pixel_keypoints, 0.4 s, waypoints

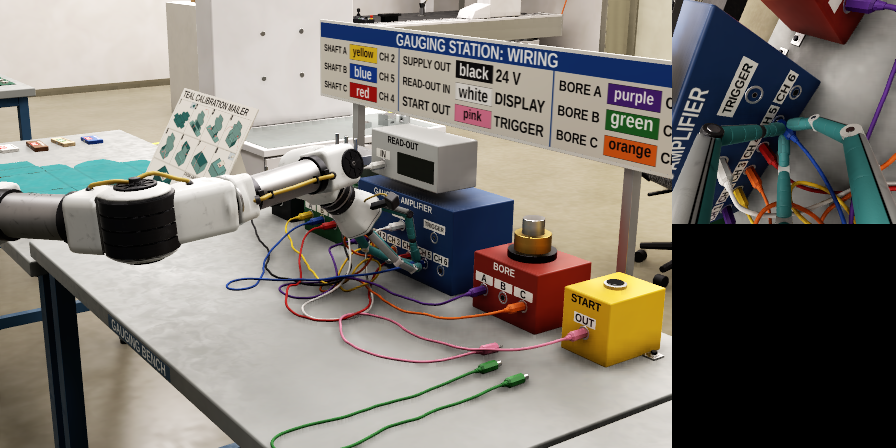R 140 67 1710, 64 52 57, -55 82 -13, 6, tips 0 -4 195, 10 5 199, -10 6 199. Base. Camera 1447, -1 -96 -28

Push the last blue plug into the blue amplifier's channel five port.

R539503503588535504572573502t500519492i466482481m535480481 B500500500
